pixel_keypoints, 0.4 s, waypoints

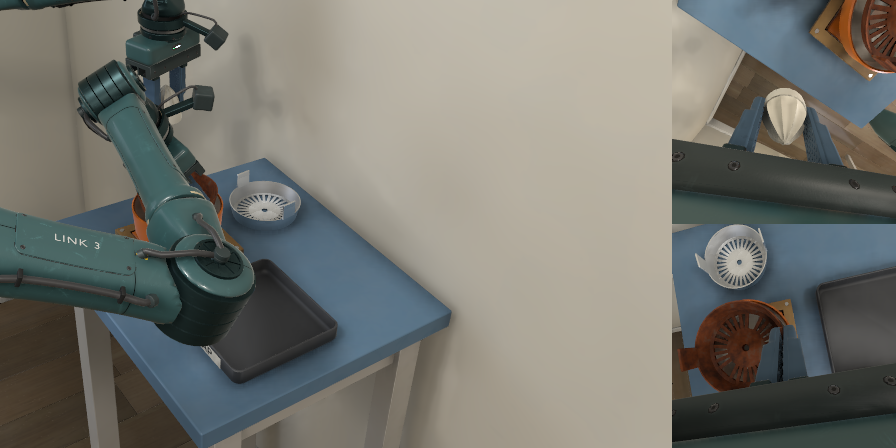R -186 -36 1121, 34 54 77, 62 48 -62, 2. L -257 -175 1265, -9 82 57, -52 45 -72, 41. Base. Camera 755, 9 -81 -58

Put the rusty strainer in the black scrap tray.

R337379459377458463384467466 L328215500319335503341317497 B500500500
